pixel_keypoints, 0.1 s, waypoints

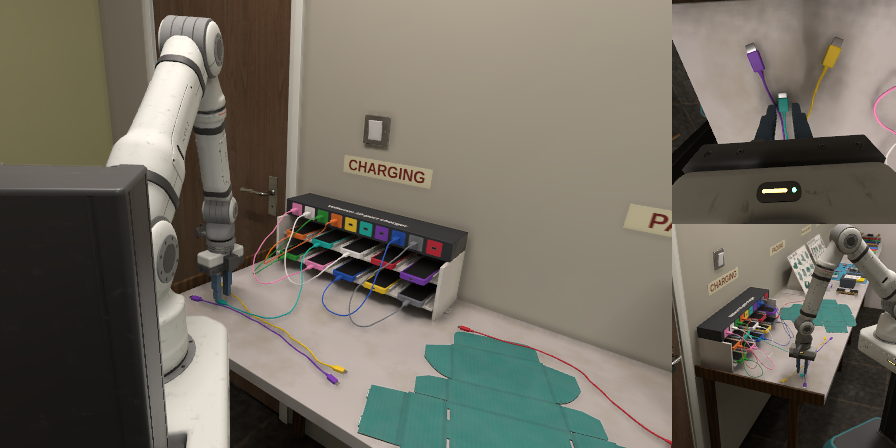R -294 177 1019, -7 95 31, 54 -22 81, 21. Base. Camera 537, 7 -95 -31

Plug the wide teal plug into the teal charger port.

R386546505381615505393606505 B500500500
